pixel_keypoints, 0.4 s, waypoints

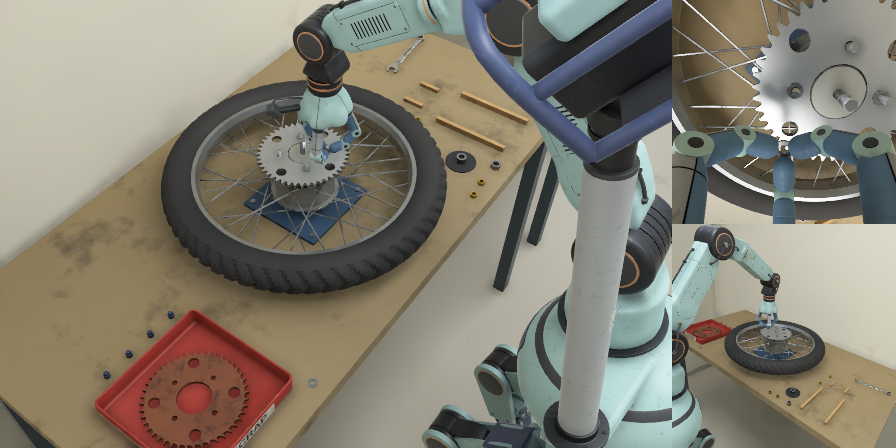R -18 -131 1324, 1 66 75, 29 -72 63, 11, tips 0 -14 132, 11 6 132, -11 7 132. Base. Camera 1083, -1 -66 -75

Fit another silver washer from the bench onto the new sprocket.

R488295531488375532491365526t500502498i497498498m503498498 B500500500
